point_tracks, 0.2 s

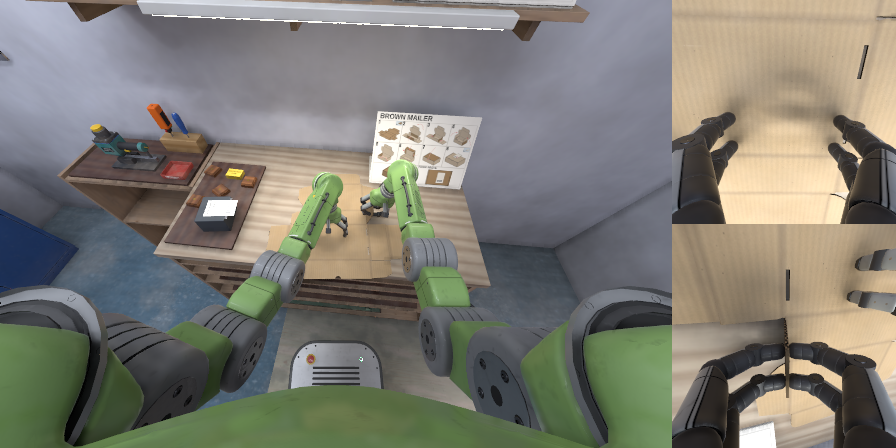R 141 -51 913, -27 41 87, -96 -14 -23, 0, tips 19 -5 130, 18 11 131, -18 11 130, -18 -5 130. L -28 26 887, -1 56 83, -100 -1 0, 109, tips 18 63 146, 18 -62 147, -18 -63 146, -18 63 147. Base. Head 0 57. Camera 776, 1 -55 -83
0: (382.8, 195.1, 0.808)
1: (371.8, 210.8, 0.915)
2: (367.2, 210.1, 0.911)
3: (0.019, -0.005, 0.130)
4: (0.018, 0.011, 0.131)
5: (-0.018, 0.011, 0.130)
6: (-0.018, -0.005, 0.130)
10: (327.3, 211.4, 0.788)
11: (311.7, 229.6, 0.887)
12: (344.3, 229.8, 0.888)
13: (0.018, 0.063, 0.146)
14: (0.018, -0.062, 0.147)
15: (-0.018, -0.063, 0.146)
16: (-0.018, 0.063, 0.147)
base: (0.000, 0.000, 0.000)
head: (0.002, 0.995)

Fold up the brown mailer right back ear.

0: (382.9, 195.1, 0.808)
1: (372.3, 210.8, 0.915)
2: (366.9, 210.0, 0.910)
3: (0.019, -0.007, 0.130)
4: (0.018, 0.012, 0.130)
5: (-0.018, 0.012, 0.130)
6: (-0.018, -0.007, 0.130)
10: (327.5, 213.2, 0.794)
11: (312.0, 230.8, 0.894)
12: (344.3, 230.9, 0.894)
14: (0.018, -0.063, 0.147)
16: (-0.018, 0.062, 0.147)
head: (0.001, 0.993)
